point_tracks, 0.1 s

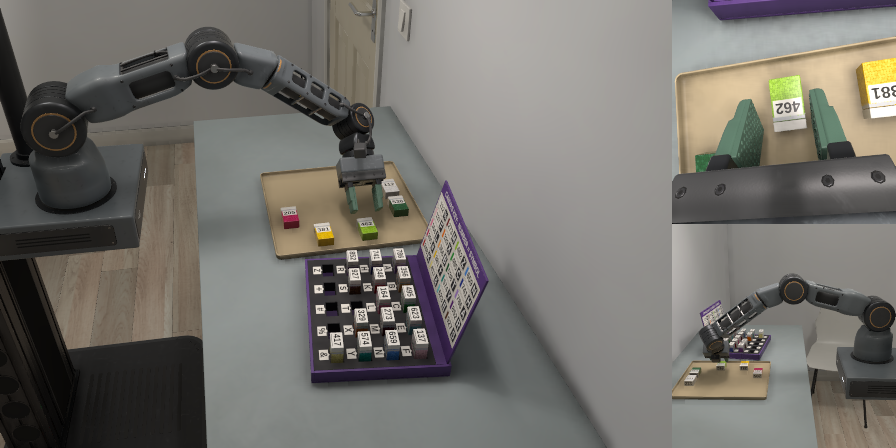R 64 -40 1319, 14 97 -18, -98 11 -18, 44. Base. Camera 804, 2 -81 -59
0: (356.7, 151.2, 1.340)
1: (379.4, 203.0, 1.325)
2: (350.7, 206.1, 1.313)
base: (0.000, 0.000, 0.000)

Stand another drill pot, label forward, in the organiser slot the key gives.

0: (356.5, 155.0, 1.345)
1: (379.1, 206.7, 1.329)
2: (350.4, 209.8, 1.318)
